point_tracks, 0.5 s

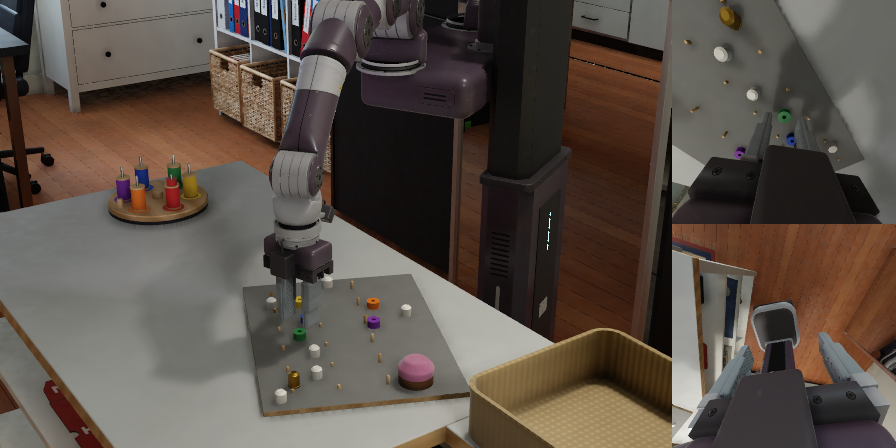R 31 -380 2333, 1 92 40, 50 -35 79, 94. L -55 135 1555, 0 92 40, -79 -24 56, 34. Base. Camera 789, -1 -92 -39
0: (348.5, 1.2, 2.285)
1: (336.2, 60.2, 2.288)
2: (361.1, 49.2, 2.378)
10: (296.7, 240.0, 1.508)
11: (284.4, 307.5, 1.571)
12: (312.2, 317.9, 1.540)
base: (0.000, 0.000, 0.000)

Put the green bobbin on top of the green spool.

0: (348.5, 1.2, 2.286)
1: (336.2, 60.2, 2.288)
2: (361.1, 49.2, 2.378)
10: (296.3, 245.5, 1.512)
11: (284.2, 312.5, 1.575)
12: (311.9, 323.0, 1.545)
